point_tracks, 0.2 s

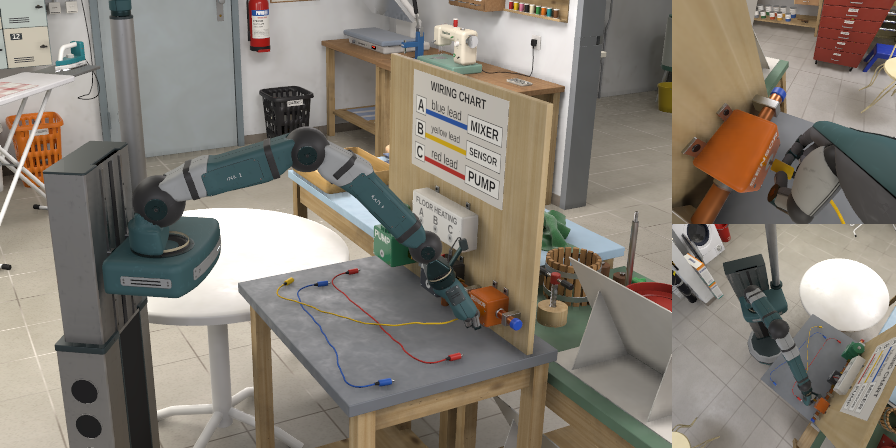R 319 225 2130, 27 47 84, 41 73 -54, 2, tips 18 35 106, 18 58 107, 6 46 63. Base. Camera 1857, -1 -93 -36
0: (460.6, 297.1, 2.029)
1: (465.9, 313.4, 2.136)
2: (470.4, 320.6, 2.124)
3: (0.018, 0.035, 0.106)
4: (0.018, 0.058, 0.107)
5: (0.006, 0.046, 0.063)
base: (0.000, 0.000, 0.000)

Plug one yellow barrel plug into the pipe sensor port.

0: (461.8, 296.5, 2.030)
1: (467.2, 313.3, 2.136)
2: (471.4, 319.9, 2.125)
3: (0.022, 0.053, 0.096)
4: (0.023, 0.040, 0.095)
5: (0.006, 0.045, 0.063)
